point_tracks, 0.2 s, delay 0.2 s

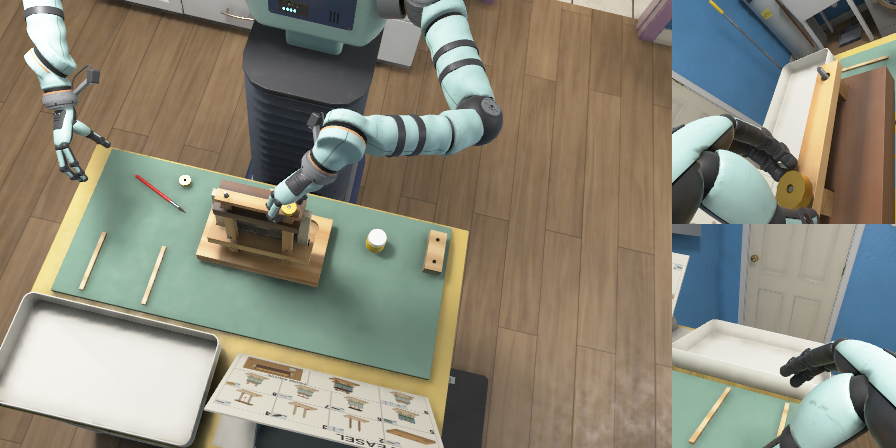R -490 -129 1206, 46 62 64, -34 79 -52, 79, tips 13 -7 104, 20 85 105, 5 85 105. L -86 -32 1094, -8 39 92, 81 -51 29, 34, tips 12 -16 104, 20 -63 106, 5 -62 105. Base. Camera 1312, 9 -40 -91
0: (46.6, 115.8, 1.129)
1: (105.6, 141.5, 1.231)
2: (78.8, 177.5, 1.180)
3: (0.013, -0.007, 0.104)
4: (0.020, 0.085, 0.105)
5: (0.005, 0.085, 0.105)
10: (288.3, 175.4, 0.984)
11: (300.1, 198.4, 1.102)
12: (275.6, 213.2, 1.087)
13: (0.012, -0.016, 0.104)
14: (0.020, -0.063, 0.106)
15: (0.005, -0.062, 0.105)
base: (0.000, 0.000, 0.000)

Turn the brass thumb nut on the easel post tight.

0: (46.3, 115.7, 1.129)
1: (105.4, 141.4, 1.231)
2: (78.4, 177.6, 1.180)
3: (0.013, -0.007, 0.105)
5: (0.005, 0.086, 0.105)
10: (288.2, 174.9, 0.984)
11: (290.1, 192.6, 1.105)
12: (284.8, 219.2, 1.083)
13: (0.013, -0.015, 0.104)
14: (0.020, -0.064, 0.106)
15: (0.006, -0.062, 0.105)
